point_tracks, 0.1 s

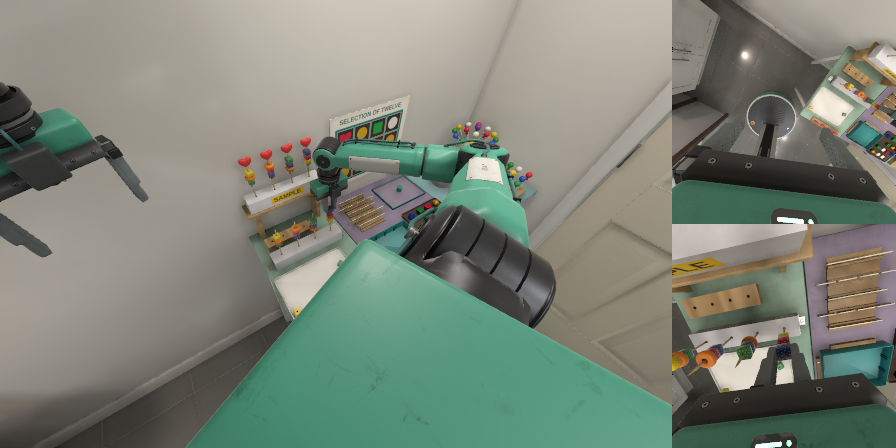R -22 -58 855, 0 65 76, 84 -41 35, 20. L -324 -10 337, 0 66 75, 59 -60 53, 110. Camera 775, 0 -66 -75
0: (327.9, 177.9, 0.764)
1: (323.5, 208.2, 0.848)
2: (333.5, 203.7, 0.862)
10: (3.0, 131.7, 0.247)
11: (140.5, 189.5, 0.372)
12: (31.5, 247.6, 0.303)

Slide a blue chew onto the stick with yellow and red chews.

0: (328.1, 182.0, 0.777)
1: (324.0, 211.4, 0.861)
2: (333.5, 207.1, 0.874)
10: (4.5, 131.4, 0.249)
11: (141.1, 189.2, 0.373)
12: (32.6, 246.9, 0.304)
